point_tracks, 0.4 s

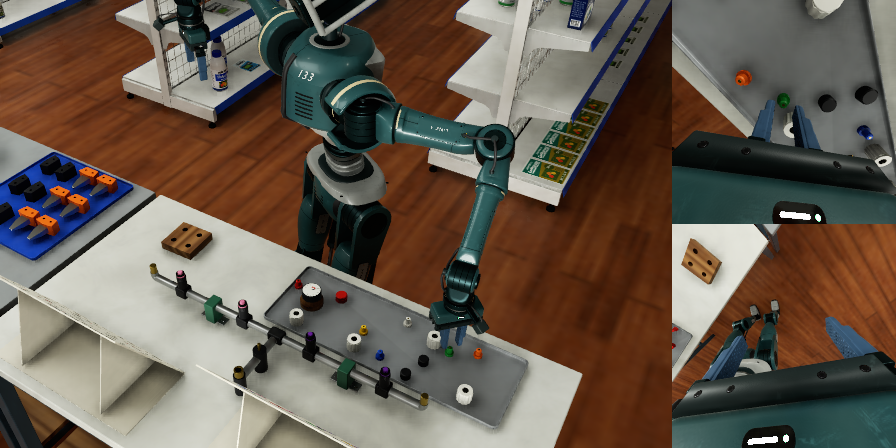R -390 -442 1913, -1 76 65, -44 -59 68, 110. L 270 273 1592, 0 77 64, -97 15 -19, 26. Base. Camera 2127, 1 -76 -65
0: (190.3, 24.8, 1.836)
1: (202.9, 75.6, 1.869)
2: (189.1, 55.7, 1.958)
10: (456.6, 304.4, 1.515)
11: (441.2, 341.6, 1.588)
12: (459.7, 338.1, 1.597)
base: (0.000, 0.000, 0.000)

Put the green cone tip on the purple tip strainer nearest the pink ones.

10: (454.9, 310.1, 1.530)
11: (439.7, 346.8, 1.603)
12: (458.0, 343.2, 1.611)
